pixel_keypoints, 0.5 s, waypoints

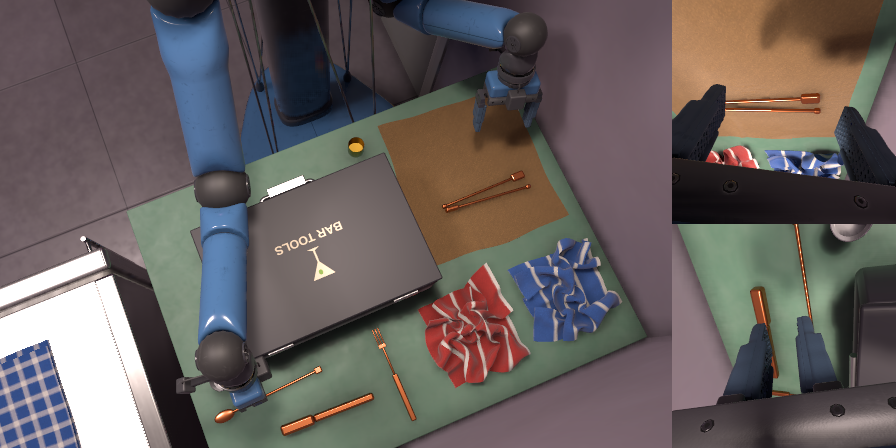R -146 302 1132, 11 47 88, -39 -79 47, 24. L 345 -214 1302, 4 55 83, 100 -9 2, 94. Base. Camera 1339, 0 -22 -97

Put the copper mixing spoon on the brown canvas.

R387755546408784548400752544 L675281500 B500500500
